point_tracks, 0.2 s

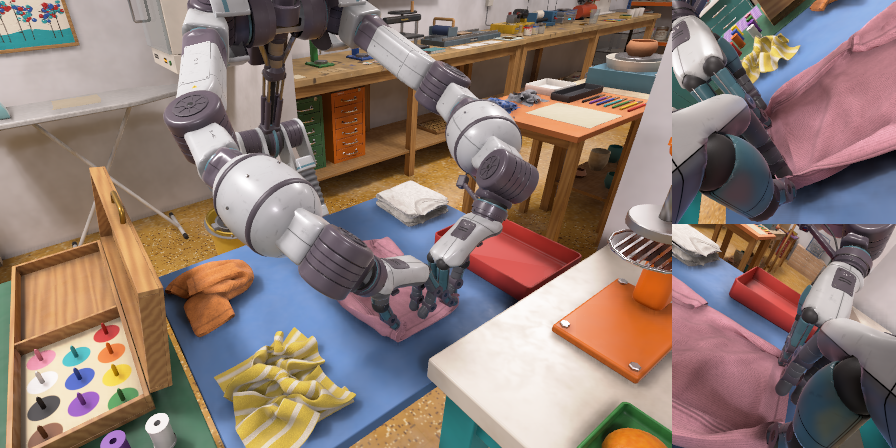R 129 165 766, 20 78 59, 83 -45 32, 33, tips 21 31 153, 30 85 155, 6 85 155. L 229 138 831, 8 88 47, 81 -33 48, 0, tips 22 -53 151, 25 -72 155, 6 -65 153. Base. Camera 585, -5 -86 -51
0: (397.4, 265.3, 0.695)
1: (393.1, 319.5, 0.757)
2: (415.5, 304.5, 0.774)
3: (0.021, 0.031, 0.153)
4: (0.030, 0.085, 0.155)
5: (0.006, 0.085, 0.155)
10: (451.7, 240.3, 0.775)
11: (452.1, 289.7, 0.836)
12: (445.3, 293.8, 0.826)
13: (0.022, -0.053, 0.151)
14: (0.025, -0.072, 0.155)
15: (0.006, -0.065, 0.153)
base: (0.000, 0.000, 0.000)

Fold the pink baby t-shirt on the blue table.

0: (396.3, 257.5, 0.689)
1: (390.7, 313.5, 0.750)
2: (413.5, 299.0, 0.768)
10: (451.7, 240.3, 0.775)
11: (452.1, 289.7, 0.836)
12: (445.3, 293.7, 0.826)
13: (0.026, -0.082, 0.137)
14: (0.029, -0.047, 0.145)
15: (0.007, -0.058, 0.149)
